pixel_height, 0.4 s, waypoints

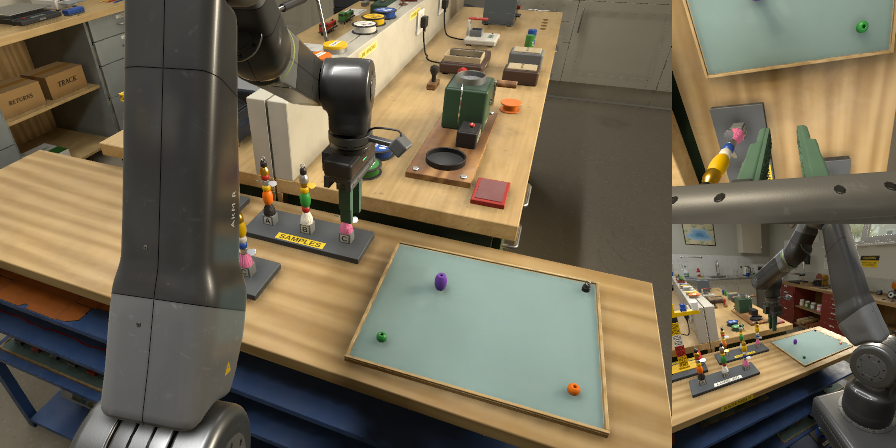R 13 469 705, -1 100 0, -40 0 -91, 26. Base. Camera 624, -2 58 82, 100 3 0

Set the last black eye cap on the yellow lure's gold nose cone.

R433229123501527499500 B500500500
